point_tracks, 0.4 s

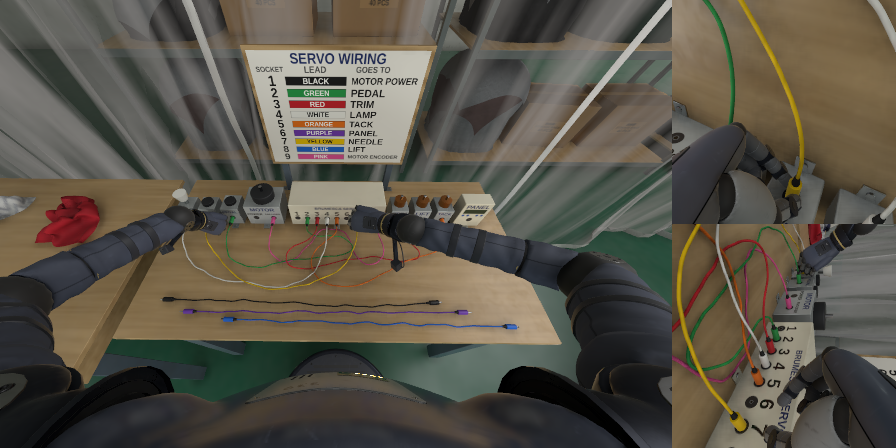R 77 -10 733, 0 -16 99, -100 -7 -2, 11, tips 15 28 124, 15 65 126, 6 44 74, -10 40 66, -22 39 59. L -456 -15 815, -51 -32 80, -66 -45 -60, 0, tips 16 -36 124, 17 -58 125, 7 -45 63, -10 -43 56, -22 -42 51. Base. Head 0 54. Camera 699, 0 -58 -81
0: (363.4, 226.2, 0.614)
1: (363.4, 220.3, 0.733)
2: (353.9, 219.6, 0.732)
3: (0.015, 0.028, 0.124)
4: (0.015, 0.065, 0.126)
5: (0.006, 0.044, 0.074)
6: (-0.010, 0.040, 0.066)
7: (-0.022, 0.039, 0.059)
10: (211.9, 230.3, 0.719)
11: (206.9, 217.7, 0.809)
12: (212.5, 220.3, 0.821)
13: (0.016, -0.036, 0.124)
14: (0.017, -0.058, 0.125)
15: (0.007, -0.045, 0.063)
16: (-0.010, -0.043, 0.056)
17: (-0.022, -0.042, 0.051)
base: (0.000, 0.000, 0.000)
head: (0.000, 0.950)

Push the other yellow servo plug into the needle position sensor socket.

0: (363.6, 226.7, 0.614)
1: (364.1, 220.8, 0.733)
2: (354.4, 219.9, 0.733)
3: (0.015, 0.029, 0.124)
4: (0.016, 0.066, 0.126)
6: (-0.010, 0.040, 0.065)
7: (-0.021, 0.039, 0.059)
10: (212.1, 230.1, 0.715)
11: (206.9, 217.3, 0.805)
12: (212.9, 220.0, 0.817)
13: (0.016, -0.035, 0.124)
14: (0.017, -0.059, 0.125)
17: (-0.021, -0.042, 0.051)
base: (0.000, 0.000, -0.001)
